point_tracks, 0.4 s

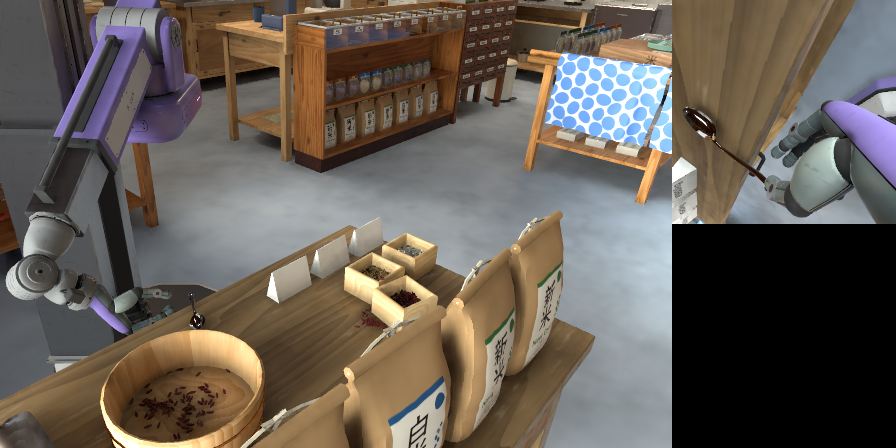R -326 152 1007, 86 -23 47, 5 93 35, 18, tips 15 31 122, 24 65 123, 6 64 123, -8 32 78, -18 32 71. Camera 1300, 3 -88 -47
0: (98.1, 322.3, 0.951)
1: (163.2, 293.8, 1.001)
2: (166.5, 311.3, 1.014)
3: (0.015, 0.031, 0.122)
4: (0.024, 0.065, 0.123)
5: (0.006, 0.064, 0.123)
6: (-0.008, 0.032, 0.078)
7: (-0.018, 0.032, 0.071)

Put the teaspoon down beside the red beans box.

0: (112.7, 312.2, 0.982)
1: (178.0, 293.3, 1.017)
2: (179.8, 305.6, 1.027)
3: (0.016, 0.041, 0.119)
4: (0.023, 0.060, 0.122)
5: (0.006, 0.060, 0.121)
6: (-0.008, 0.030, 0.074)
7: (-0.017, 0.032, 0.068)
